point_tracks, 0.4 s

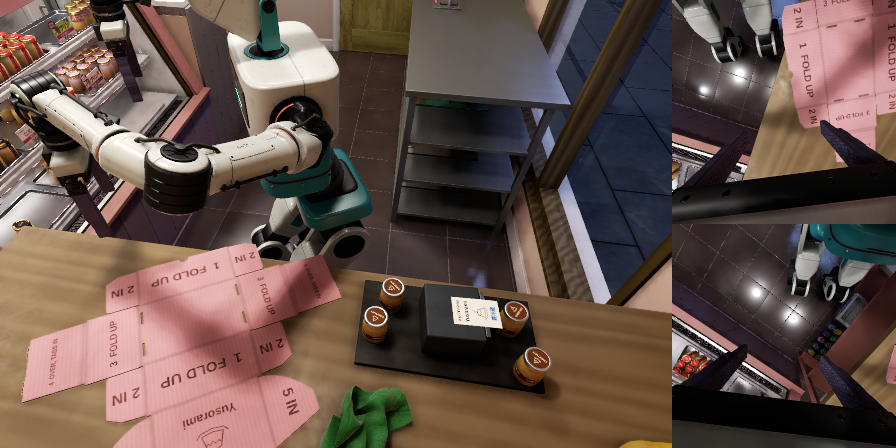R -526 -369 1058, -1 69 73, 32 69 -65, 128. L -481 -34 837, -1 69 73, 32 69 -65, 128. Base. Camera 767, 1 -69 -73
0: (118.2, 36.5, 0.971)
1: (135.7, 70.6, 1.106)
2: (135.6, 96.8, 1.010)
10: (78.3, 161.0, 0.749)
11: (102.5, 232.0, 0.789)
12: (106.2, 184.5, 0.885)
base: (0.000, 0.000, 0.000)

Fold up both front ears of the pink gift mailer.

0: (118.2, 36.7, 0.970)
1: (135.7, 70.8, 1.106)
2: (135.6, 97.0, 1.010)
10: (78.7, 161.3, 0.749)
11: (103.0, 232.3, 0.788)
12: (106.6, 184.8, 0.884)
base: (0.000, 0.000, 0.205)
